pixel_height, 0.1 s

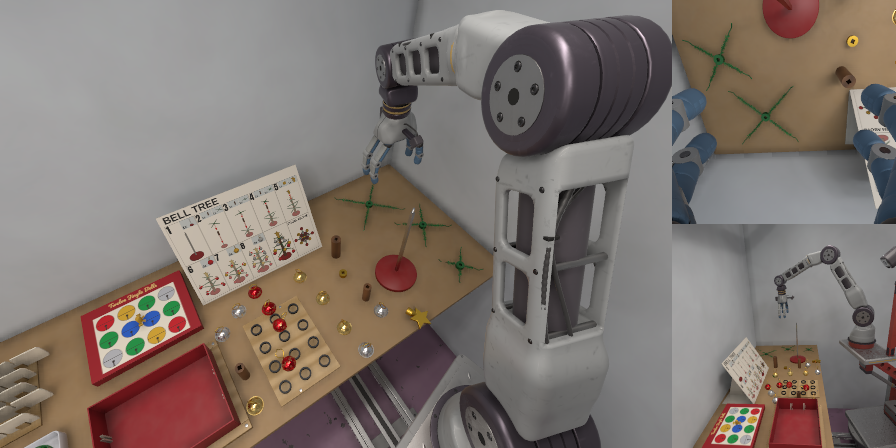R 141 538 626, 8 100 2, -88 8 -47, 107, tips 18 -62 147, 18 62 147, -18 62 147, -18 -62 147. Base. Camera 939, 0 78 63, 100 0 0

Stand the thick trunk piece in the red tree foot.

R379175365505527495485t500506500i500489500m500489500r500511500
